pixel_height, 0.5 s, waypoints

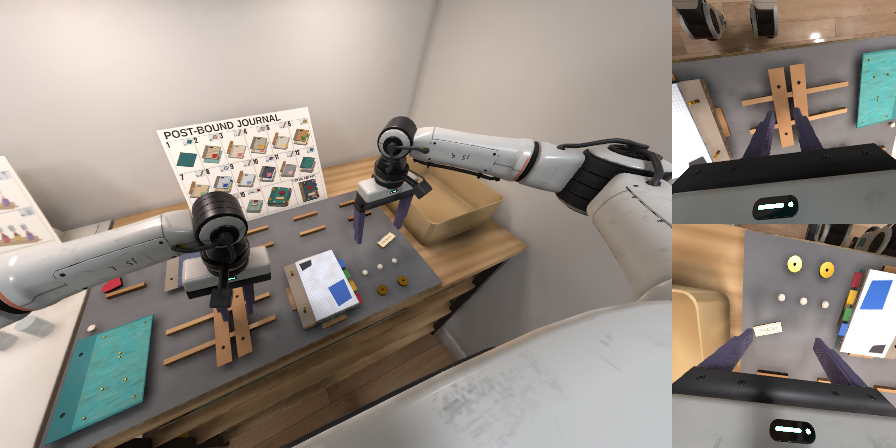R 114 451 400, 0 100 0, -91 0 -41, 113. L -210 473 193, -19 98 -9, -89 -21 -39, 36. Base. Camera 527, 0 73 69, 100 0 0

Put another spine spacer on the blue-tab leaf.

R377230076 L239313035500500500500 B500500500
